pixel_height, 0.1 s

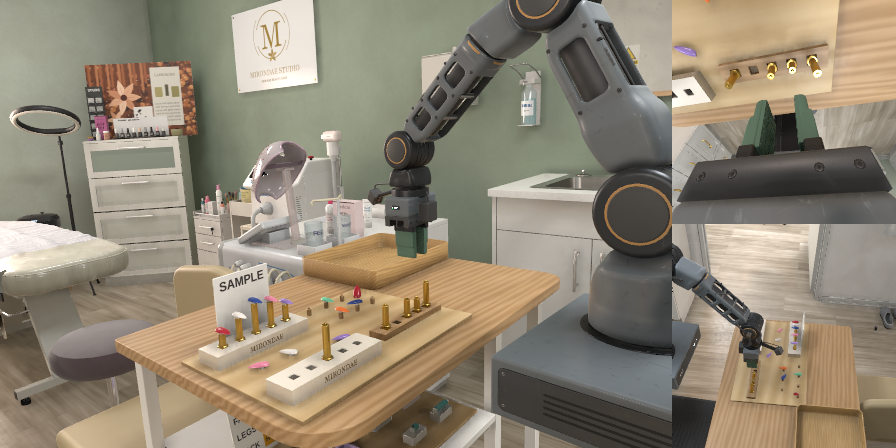R 132 241 950, 0 100 -1, 67 0 74, 25. Base. Camera 391, -1 19 98, 100 5 0

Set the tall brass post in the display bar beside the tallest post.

R422255126501500500500 B500500500
